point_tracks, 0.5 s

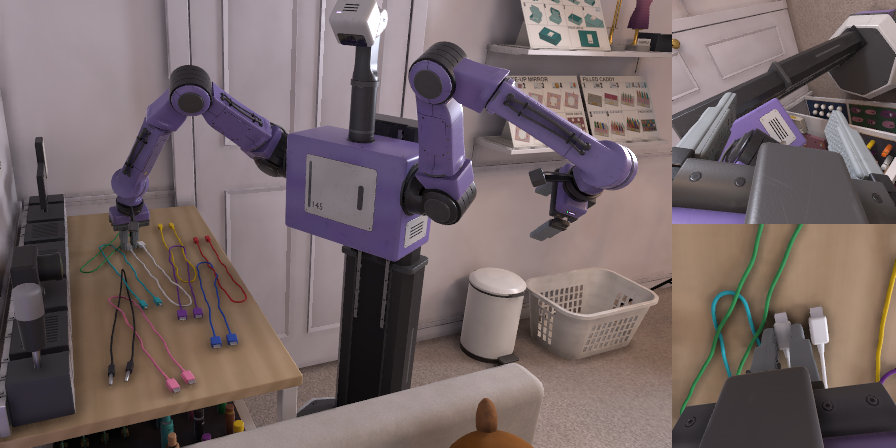R -583 55 1603, -24 77 59, 82 -17 55, 16. L 419 -24 1161, -22 36 91, -24 88 -41, 94. Base. Camera 675, 5 -93 -36
0: (128.6, 208.7, 1.533)
1: (121.2, 243.6, 1.593)
2: (134.1, 241.2, 1.613)
10: (575.8, 186.6, 1.052)
11: (537.8, 236.3, 1.138)
12: (543.2, 187.5, 1.184)
base: (0.000, 0.000, 0.000)

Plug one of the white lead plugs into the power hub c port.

0: (126.2, 192.5, 1.497)
1: (119.1, 229.2, 1.556)
2: (126.1, 227.6, 1.569)
10: (575.9, 186.6, 1.052)
11: (537.9, 236.3, 1.138)
12: (543.3, 187.5, 1.184)
